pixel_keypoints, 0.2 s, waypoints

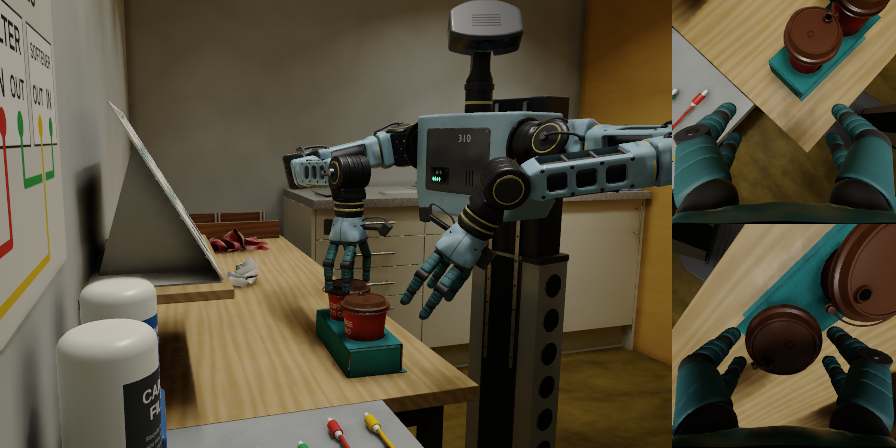R 25 115 1159, -1 99 15, -41 13 -90, 90, tips 19 -53 131, 19 53 131, -19 53 131, -19 -53 131. L 154 118 936, -44 82 37, 50 -12 86, 99, tips 18 58 131, 19 -58 131, -19 -58 131, -19 58 131. Base. Camera 415, 1 -99 -15

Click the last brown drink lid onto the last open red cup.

R512506502520584500501602505t500500500i500500500m500500500r500499500 L630518500604594502578620498t500501500i500499500m500500500r500500500 B500500500
